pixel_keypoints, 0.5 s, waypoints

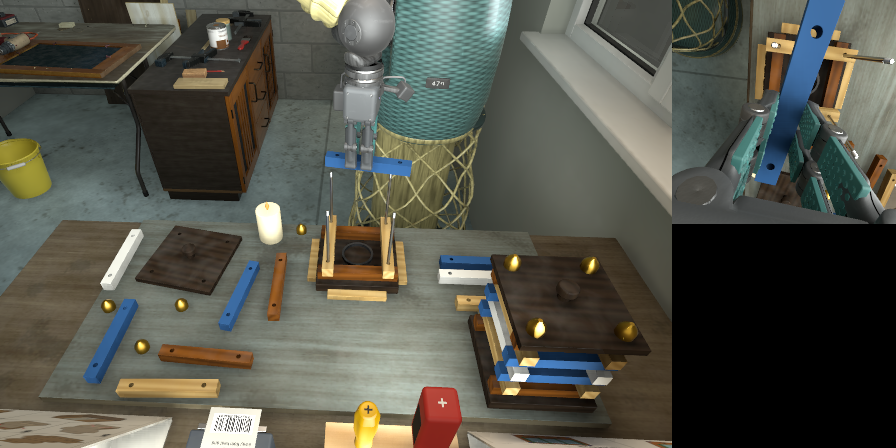R 46 -130 781, 0 74 67, -21 65 -73, 21. Base. Camera 1514, 0 -74 -67

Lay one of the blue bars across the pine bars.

R518309551516390536516398556 B500500500
